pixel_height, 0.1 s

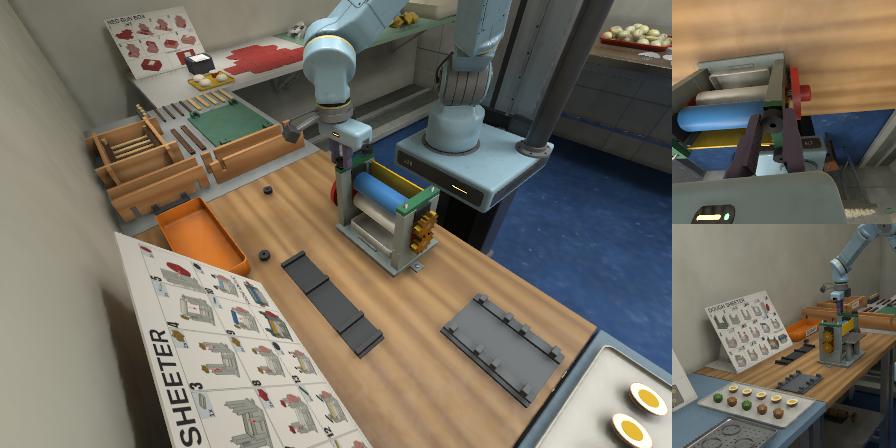R -18 343 544, 1 100 -1, -70 1 72, 23. Base. Camera 539, -4 70 71, 100 6 0

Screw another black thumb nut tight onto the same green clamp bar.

R338156196501521499477 B500500500
